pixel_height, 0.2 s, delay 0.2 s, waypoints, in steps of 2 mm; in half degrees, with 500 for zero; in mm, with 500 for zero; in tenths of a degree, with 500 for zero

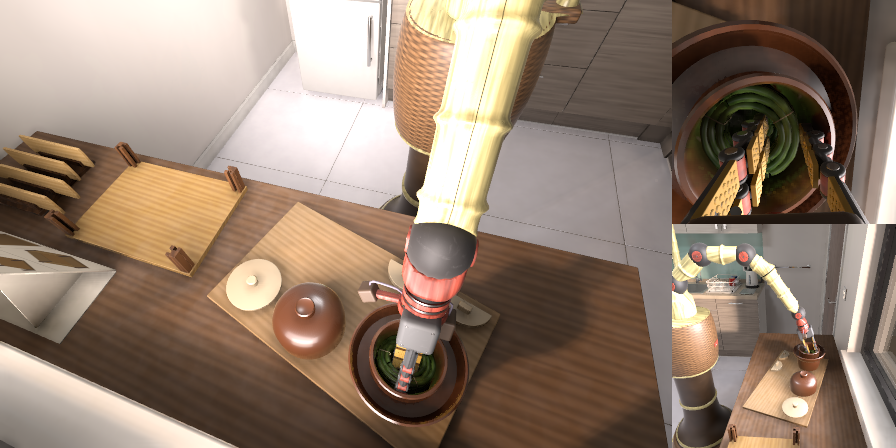R 75 618 123, -10 94 -33, -29 -35 -89, 32. Base. Camera 1536, -5 82 58, 100 7 0

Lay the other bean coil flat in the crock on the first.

R403371459499500500508 B500500500
